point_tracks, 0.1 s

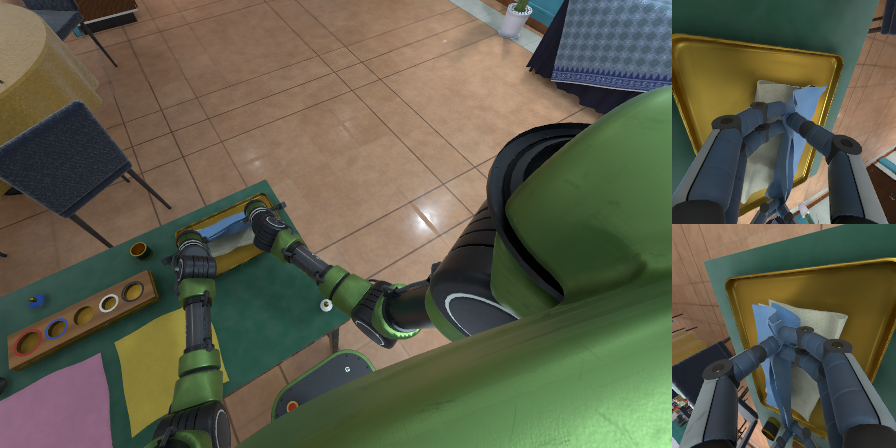R -254 -16 980, -25 9 96, 46 89 3, 0, tips 0 -12 142, 12 2 143, -12 0 144. L -417 70 929, -24 10 97, -46 -89 -2, 0, tips 0 10 143, 12 -7 145, -12 -4 144. Base. Head -32 60. Camera 902, 0 -50 -87
0: (257.0, 213.5, 0.865)
1: (255.6, 215.3, 0.980)
2: (258.5, 220.7, 0.981)
3: (0.000, -0.012, 0.142)
4: (0.012, 0.002, 0.143)
5: (-0.012, 0.000, 0.144)
10: (191.3, 244.6, 0.814)
11: (198.3, 242.8, 0.929)
12: (201.3, 248.6, 0.930)
13: (0.000, 0.010, 0.143)
14: (0.012, -0.007, 0.145)
15: (-0.012, -0.004, 0.144)
base: (0.000, 0.000, 0.000)
head: (-0.559, 1.047)

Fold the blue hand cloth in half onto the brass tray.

0: (260.7, 220.5, 0.869)
1: (258.9, 221.5, 0.984)
2: (261.7, 226.9, 0.985)
3: (0.000, 0.005, 0.133)
4: (0.012, -0.009, 0.138)
5: (-0.012, -0.013, 0.137)
10: (195.4, 251.8, 0.817)
11: (201.9, 249.1, 0.933)
12: (204.9, 254.8, 0.933)
13: (0.000, -0.009, 0.133)
14: (0.012, 0.009, 0.137)
15: (-0.012, 0.010, 0.137)
head: (-0.557, 1.047)
